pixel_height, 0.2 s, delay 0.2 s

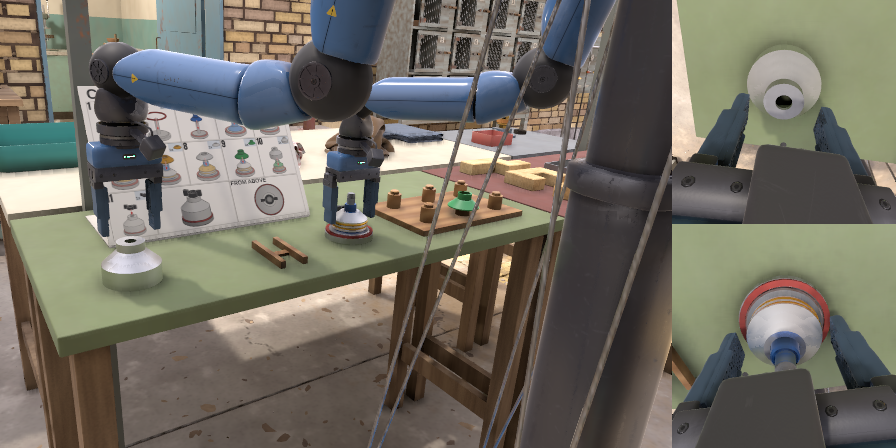R 46 329 1025, 0 100 0, 82 0 57, 84. L -297 286 784, 0 100 0, 82 0 57, 64. Base. Camera 379, 2 33 95, 100 -6 0

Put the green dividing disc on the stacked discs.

R350205065 L129222093 B500500500
